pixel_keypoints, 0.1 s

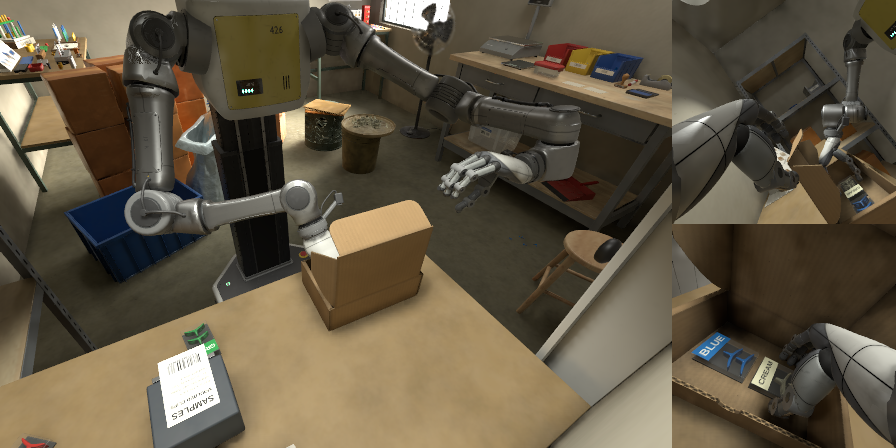R 17 144 760, 16 71 69, 44 57 -69, 64, tips 12 11 134, 25 91 136, 7 91 135, -11 92 132. L 239 -55 662, -71 67 19, 60 44 67, 55, tips 13 -15 134, 25 -87 135, 6 -86 135, -12 -88 131. Base. Camera 618, 3 -78 -63

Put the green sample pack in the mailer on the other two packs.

R495510477498553473515586464t500500500i500500500r500500500 L664395500622472503608443497t500500500r500500500 B500500500
